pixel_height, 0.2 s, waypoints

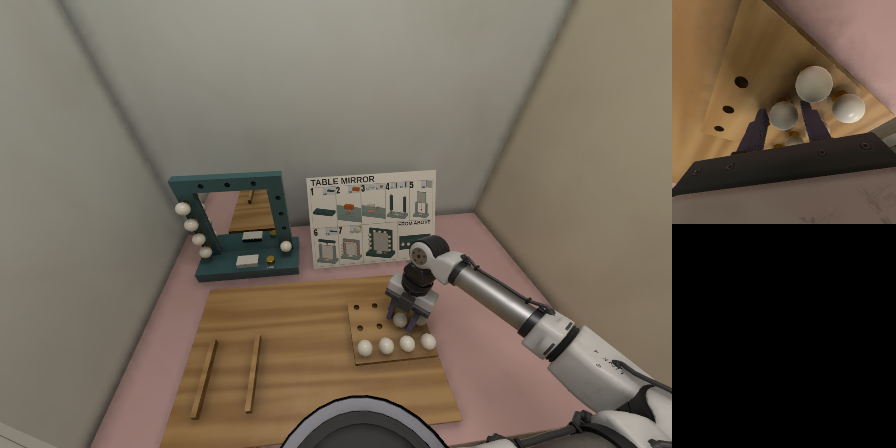R 167 619 311, -15 97 -20, 80 0 -60, 46. Base. Head 15 42. Camera 673, 0 67 74, 100 0 0

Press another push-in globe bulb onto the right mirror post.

R399319054501500500460 B500500500
